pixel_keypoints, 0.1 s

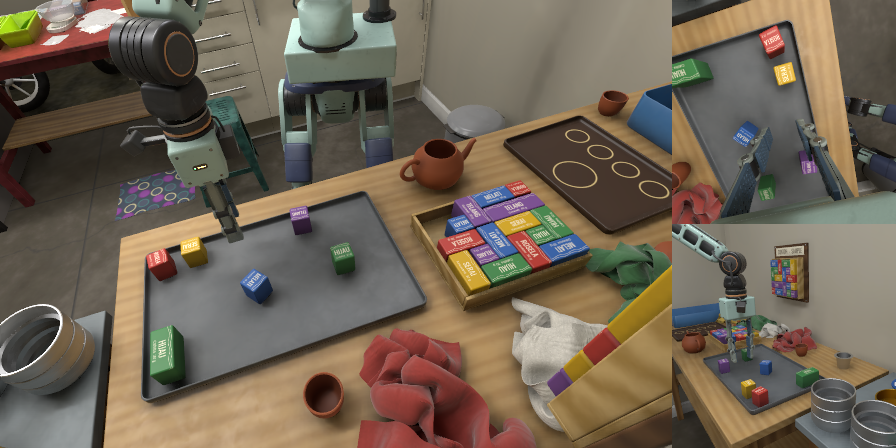R -177 -7 616, 8 65 76, -31 -70 64, 44. Camera 1352, -8 -65 -75

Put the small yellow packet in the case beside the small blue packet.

R336417510367518509364479508
